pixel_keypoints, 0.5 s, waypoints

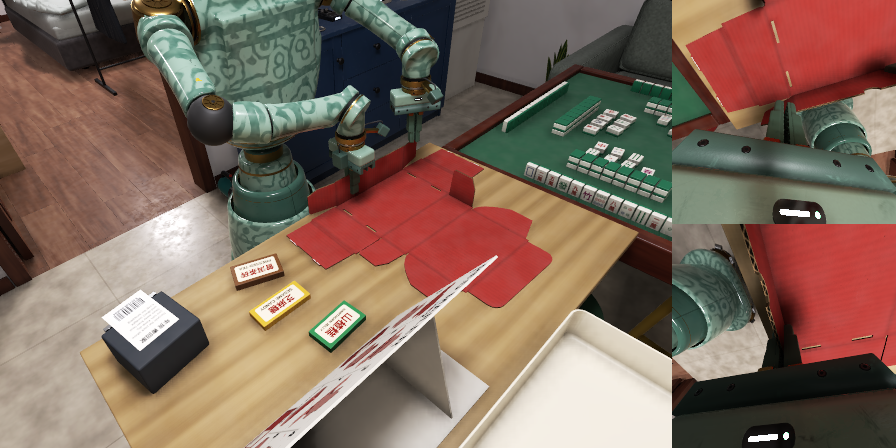R 41 -89 1071, 6 76 65, 64 47 -60, 3. L 195 -219 1099, 8 79 61, -98 16 -8, 4. Base. Camera 1442, -5 -76 -65

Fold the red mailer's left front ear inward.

R514380500513442498518446502 L562285542557351544563351541 B500500500
